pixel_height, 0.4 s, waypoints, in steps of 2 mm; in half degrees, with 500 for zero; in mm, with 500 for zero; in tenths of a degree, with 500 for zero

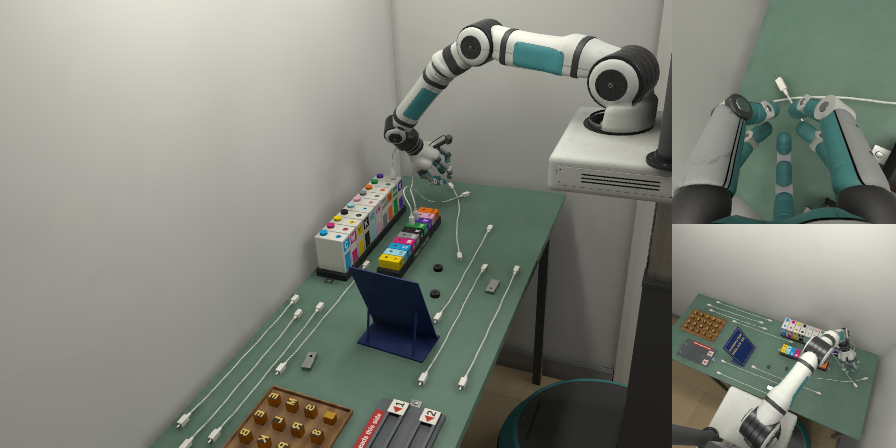R 255 870 1870, 58 77 26, -70 64 -32, 28, tips 0 -22 147, 20 -6 146, 13 18 147, -13 18 147, -21 -7 146. Base. Camera 1775, -5 48 88, 99 10 0

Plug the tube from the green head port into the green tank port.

R443177446500500500501t500500501i500500500m500500500r500500500l500500500 B500500500
